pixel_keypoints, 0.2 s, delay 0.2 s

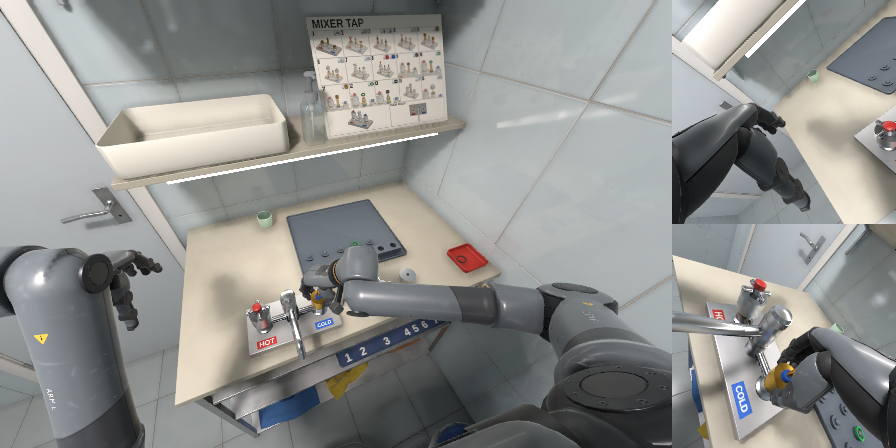R -48 202 663, 0 74 67, -85 -35 39, 35, tips 15 21 123, 26 72 125, 6 72 124, -13 41 58. L -368 131 461, 0 73 68, 26 65 -71, 96, tips 17 13 122, 29 -106 123, 6 -107 125, -18 -107 121. Base. Camera 681, 0 -73 -68

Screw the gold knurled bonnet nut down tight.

R479568502482617497480598509t503523494i499487497m500488496r500500500 L263539499 B500500500
